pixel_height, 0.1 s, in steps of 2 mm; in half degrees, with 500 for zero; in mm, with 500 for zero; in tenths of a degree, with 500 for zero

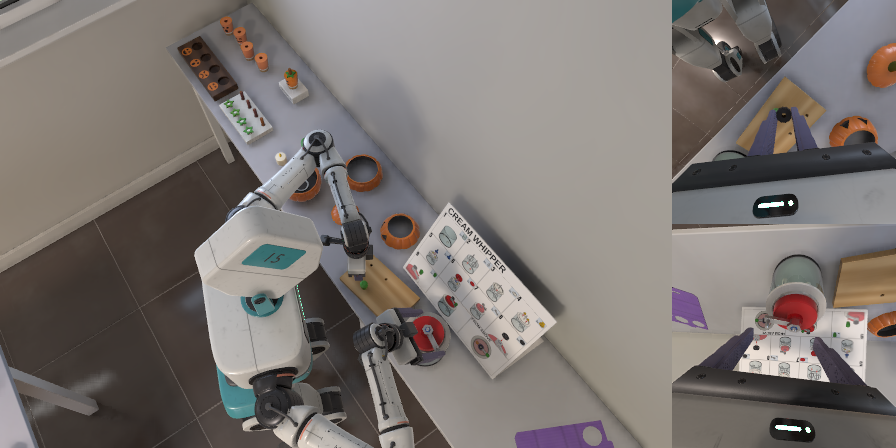R 125 1469 421, 58 77 26, -40 -1 92, 111. L -58 1561 639, -1 100 0, 2 0 100, 27. Base. Camera 2479, -7 89 46, 100 8 0

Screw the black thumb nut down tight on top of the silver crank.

R427334505500483500500 L369278468500497500498 B500500500
